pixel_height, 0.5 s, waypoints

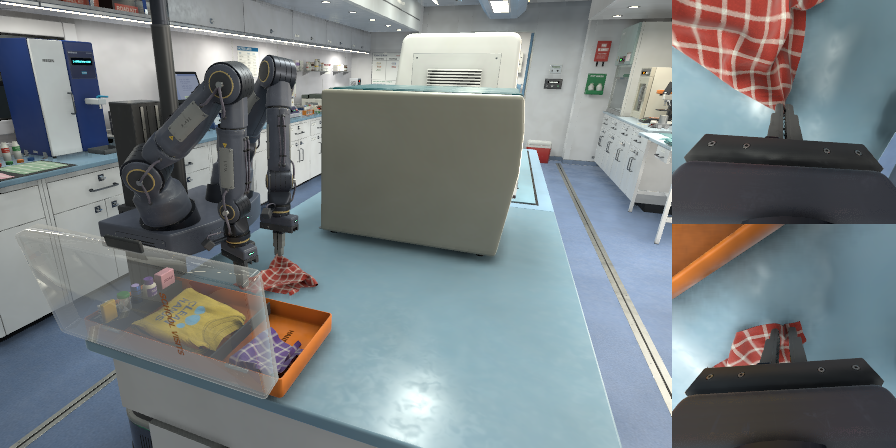R -256 565 1062, 2 100 4, -73 -1 68, 12. L -170 536 1209, -2 100 -7, -93 0 38, 2. Base. Camera 579, 1 34 94, 100 -2 0

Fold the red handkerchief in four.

R241281011501500501497 L278250043500500500498 B500500500
